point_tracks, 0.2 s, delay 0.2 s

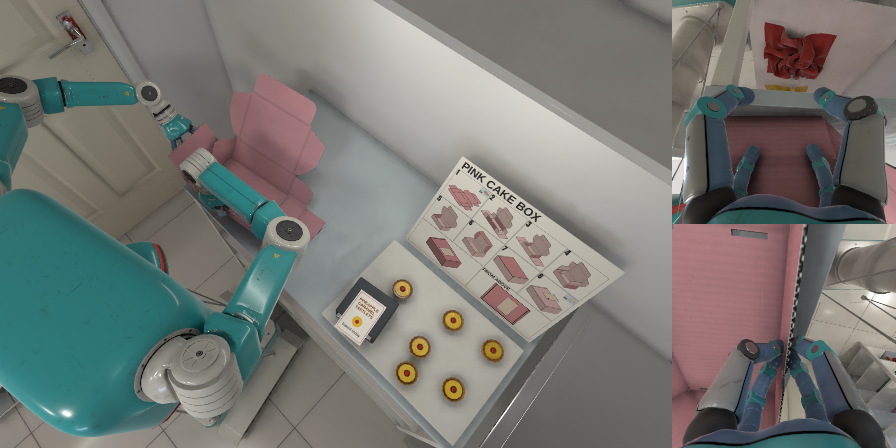R -324 -46 1101, -1 42 91, -97 21 -11, 0, tips 0 -6 122, 8 0 123, 0 7 122, -9 0 123. L -429 -225 1193, 46 65 61, -4 -67 74, 82, tips 0 47 123, 46 0 123, 0 -49 123, -46 0 123. Base. Camera 1886, 0 -42 -91
0: (210.5, 185.9, 0.993)
1: (225.9, 206.4, 1.102)
2: (218.9, 207.9, 1.100)
3: (0.000, -0.006, 0.122)
4: (0.008, 0.000, 0.123)
5: (0.000, 0.007, 0.122)
6: (-0.009, 0.000, 0.123)
10: (169.8, 119.5, 1.120)
11: (201.1, 142.4, 1.231)
12: (193.8, 159.7, 1.154)
13: (0.000, 0.047, 0.123)
14: (0.046, 0.000, 0.123)
15: (0.000, -0.049, 0.123)
16: (-0.046, 0.000, 0.123)
base: (0.000, 0.000, 0.000)

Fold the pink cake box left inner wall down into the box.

0: (210.9, 185.7, 0.994)
1: (225.9, 206.2, 1.104)
2: (218.9, 207.8, 1.101)
3: (0.000, 0.015, 0.107)
4: (-0.025, 0.000, 0.096)
5: (0.000, -0.024, 0.097)
6: (0.023, 0.000, 0.095)
10: (168.3, 114.0, 1.105)
11: (203.6, 139.2, 1.204)
12: (193.1, 153.6, 1.121)
14: (0.047, 0.000, 0.123)
15: (0.000, -0.050, 0.123)
16: (-0.047, 0.000, 0.123)
